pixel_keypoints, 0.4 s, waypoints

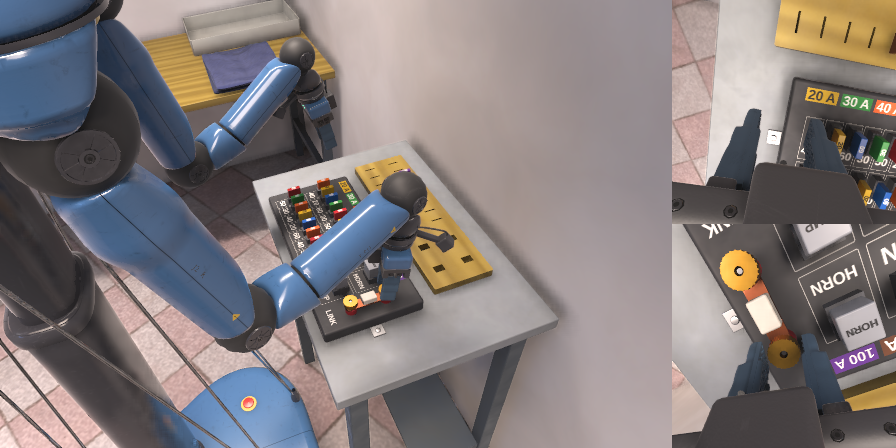R 98 120 938, -6 76 65, -7 -66 75, 32. L -22 -209 1183, 27 65 71, 34 63 -70, 40. Base. Camera 806, -7 -72 -69

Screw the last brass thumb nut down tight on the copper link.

R558523500550602505547580495 L475310500 B500500500
